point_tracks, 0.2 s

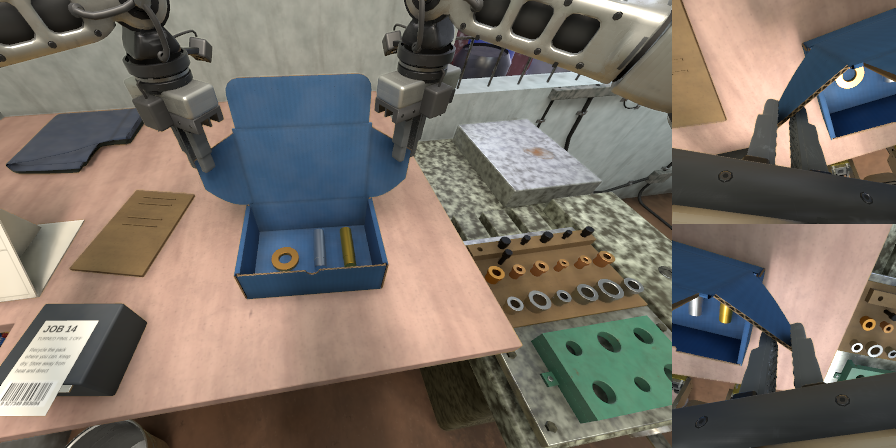R 113 -122 460, 0 66 75, 83 -42 37, 14. L -213 -100 442, 0 66 75, 88 35 -31, 12. Base. Head 0 49. Camera 470, 0 -66 -75
0: (420.1, 71.3, 0.370)
1: (395.8, 152.4, 0.454)
2: (411.0, 145.7, 0.466)
10: (166.1, 81.2, 0.351)
11: (208.1, 163.0, 0.437)
12: (193.0, 157.2, 0.447)
base: (0.000, 0.000, 0.000)
head: (-0.001, 0.850)

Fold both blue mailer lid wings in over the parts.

0: (415.4, 78.1, 0.360)
1: (393.1, 159.0, 0.445)
2: (405.6, 153.4, 0.455)
10: (170.1, 85.5, 0.343)
11: (210.4, 167.9, 0.428)
12: (197.8, 163.0, 0.436)
